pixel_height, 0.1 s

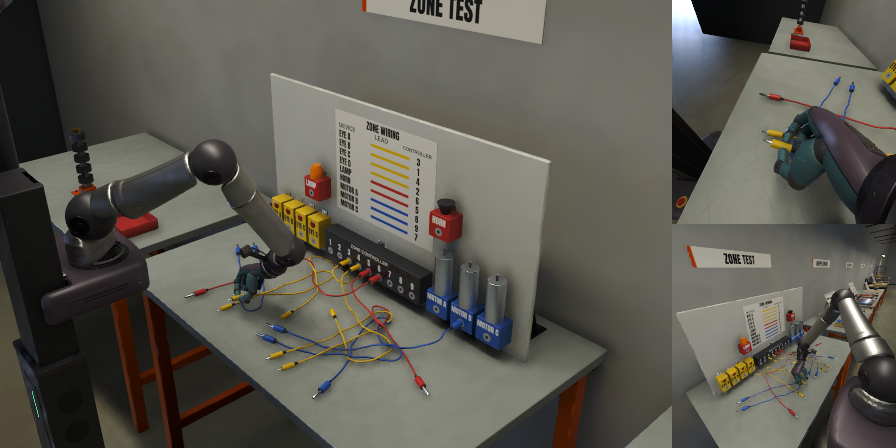R -281 1032 1620, -42 88 -21, -45 0 89, 1, tips 18 35 106, 19 57 108, 7 45 63, -10 43 56, -22 41 51. Base. Camera 1077, -1 45 89, 100 2 0

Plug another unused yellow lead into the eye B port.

R242283074500538500499t503522486i505479485m500500499r500500500l501499501 B500500500
